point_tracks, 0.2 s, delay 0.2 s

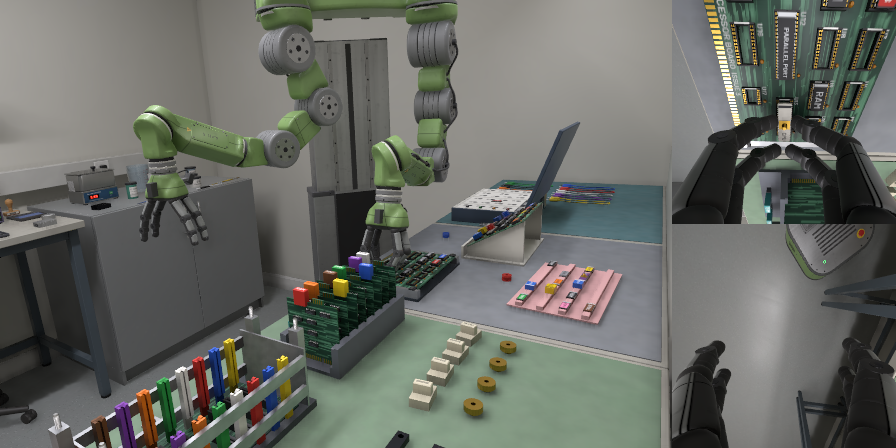R -381 28 1103, 6 96 26, 92 4 -39, 126, tips 18 -74 147, 18 74 147, -18 74 147, -18 -74 147. L 110 100 1069, -5 99 9, 83 10 -55, 12, tips 18 14 146, 18 -14 146, -18 -10 145, -18 9 144. Base. Camera 425, -6 -96 -26
0: (164.9, 184.6, 1.072)
1: (149.1, 233.2, 1.131)
2: (198.0, 236.5, 1.075)
3: (0.018, -0.074, 0.147)
4: (0.018, 0.074, 0.147)
5: (-0.018, 0.074, 0.147)
6: (-0.018, -0.074, 0.147)
10: (386.6, 214.2, 1.058)
11: (389.4, 267.7, 1.060)
12: (377.0, 265.6, 1.078)
13: (0.018, 0.014, 0.146)
14: (0.018, -0.014, 0.146)
15: (-0.018, -0.010, 0.145)
16: (-0.018, 0.009, 0.144)
base: (0.000, 0.000, 0.000)

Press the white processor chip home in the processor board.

0: (164.9, 184.6, 1.072)
1: (149.0, 233.3, 1.131)
2: (198.0, 236.6, 1.075)
10: (386.8, 216.8, 1.059)
11: (387.3, 269.9, 1.064)
12: (379.5, 268.5, 1.075)
13: (0.018, 0.013, 0.146)
14: (0.018, -0.013, 0.146)
